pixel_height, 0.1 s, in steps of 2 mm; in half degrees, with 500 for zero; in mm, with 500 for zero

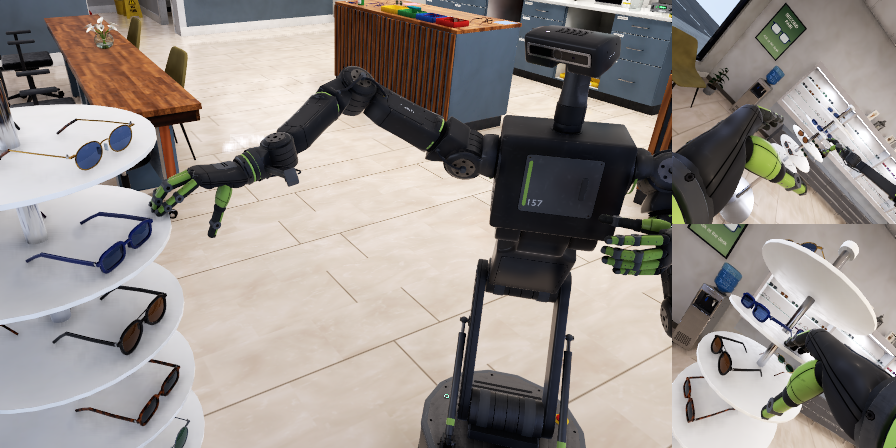R -272 483 874, -53 76 -37, -63 -64 -43, 96, tips 15 -12 123, 21 105 124, 4 106 125, -12 107 122, -28 104 102. L 461 462 801, -94 0 35, 35 12 93, 96, tips 15 12 123, 21 -106 124, 4 -106 125, -13 -107 122, -28 -104 102. Camera 1685, 0 49 87, 100 0 0

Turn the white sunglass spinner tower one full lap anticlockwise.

R173211598501505499500t500500500i500498501m499495501r500499499 L607230611500500500500
